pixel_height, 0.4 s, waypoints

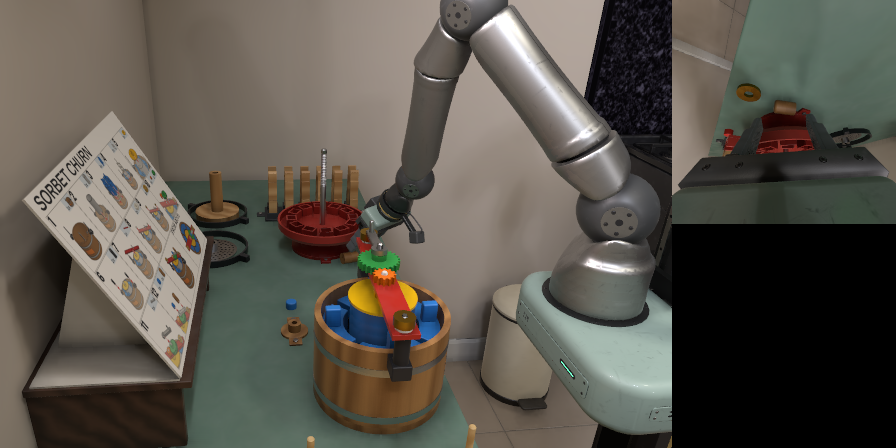R 80 562 1145, -40 82 41, -72 0 -69, 62. Base. Camera 632, 1 41 91, 100 -3 0

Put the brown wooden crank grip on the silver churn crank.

R350255017500500500500 B500500500
